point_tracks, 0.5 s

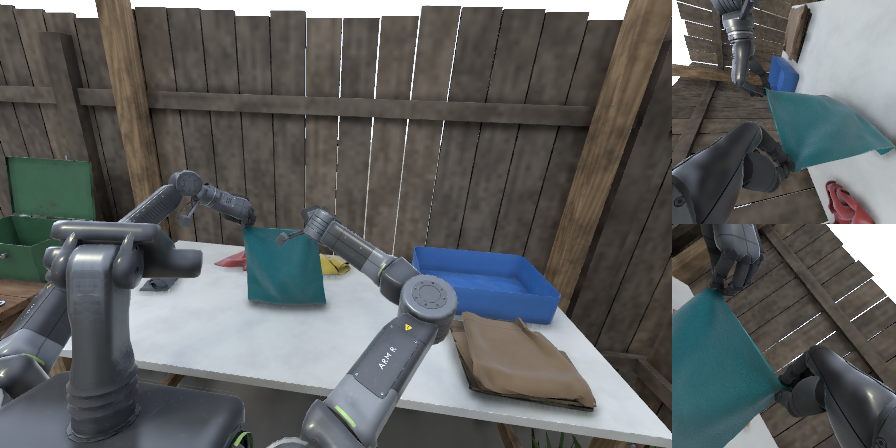R -69 24 952, 6 49 87, -33 -81 48, 0, tips 14 39 124, 22 50 126, 3 48 126, -13 47 122, -28 49 109. L -289 4 979, 6 49 87, -99 -4 9, 0, tips 10 -44 122, 22 -44 123, 6 -55 128, -12 -47 121, -27 -49 110. Base. Camera 641, 4 -94 -35
0: (307.1, 210.3, 0.847)
1: (313.7, 233.5, 0.947)
2: (311.7, 228.1, 0.956)
3: (0.014, 0.039, 0.124)
4: (0.022, 0.050, 0.126)
5: (0.003, 0.048, 0.126)
6: (-0.013, 0.047, 0.122)
7: (-0.028, 0.049, 0.109)
10: (230.4, 203.7, 0.875)
11: (240.9, 224.0, 0.980)
12: (247.0, 224.3, 0.978)
13: (0.010, -0.044, 0.122)
14: (0.022, -0.044, 0.123)
15: (0.006, -0.055, 0.128)
16: (-0.012, -0.047, 0.121)
17: (-0.027, -0.049, 0.110)
base: (0.000, 0.000, 0.000)

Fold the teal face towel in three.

0: (303.9, 228.6, 0.821)
1: (310.2, 253.5, 0.915)
2: (308.2, 248.0, 0.926)
3: (0.020, 0.074, 0.105)
4: (0.018, 0.028, 0.115)
5: (0.005, 0.037, 0.120)
7: (-0.028, 0.050, 0.109)
10: (224.0, 221.6, 0.848)
11: (234.5, 243.6, 0.948)
12: (240.8, 244.0, 0.946)
13: (0.018, -0.067, 0.111)
14: (0.018, -0.031, 0.117)
15: (0.005, -0.041, 0.121)
